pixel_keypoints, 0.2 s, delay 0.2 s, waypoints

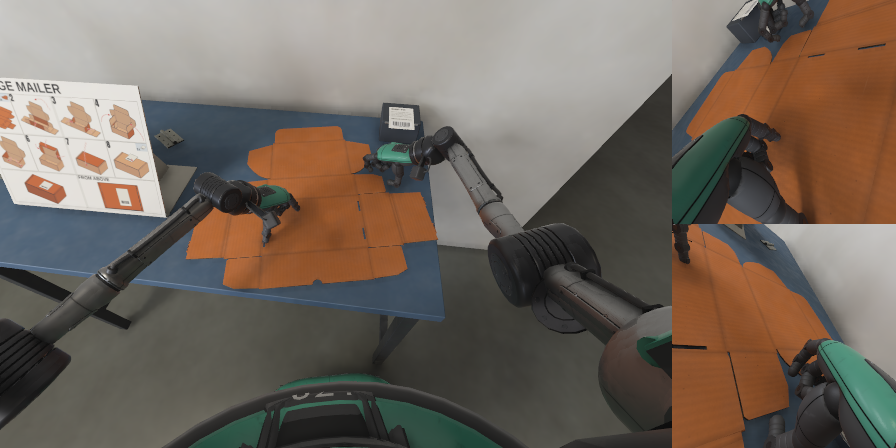R 123 -132 764, -18 48 86, -80 -58 16, 31, tips 16 15 107, 16 79 109, 6 44 74, -10 40 66, -21 39 60. L -133 -4 668, 0 58 81, -57 67 -48, 74, tips 15 15 122, 15 -105 124, 6 -44 74, -10 -40 66, -21 -39 60. Base. Head -5 50. Camera 550, 1 -59 -81

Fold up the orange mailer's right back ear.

R551390516545442513528426515t500500500i500500500m500500500r500500500l500500501 L437453518435517520456486509t501496501i501498499m500500500r500500500l500500501 B500500500 E501500
